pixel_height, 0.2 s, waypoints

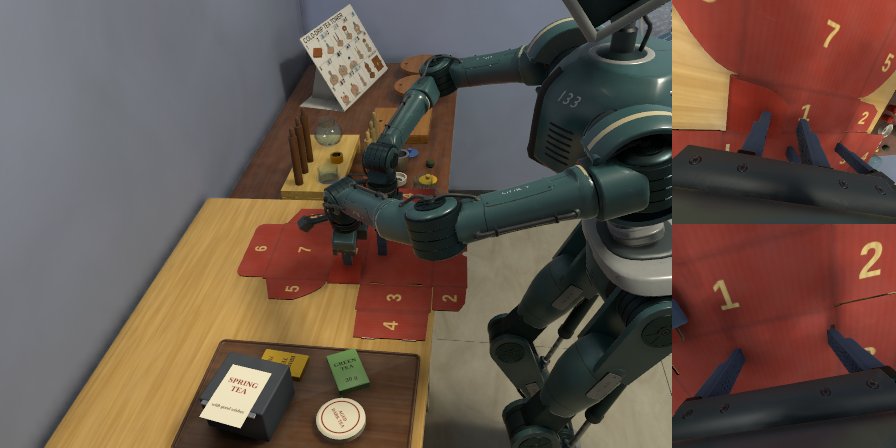R 30 863 1171, -1 100 0, 15 0 99, 110. L -55 837 1082, -2 94 35, 15 -34 93, 36. Base. Camera 878, -6 57 82, 100 10 0

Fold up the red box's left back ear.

R384237005499499500500 L348252039495500501501 B500500500
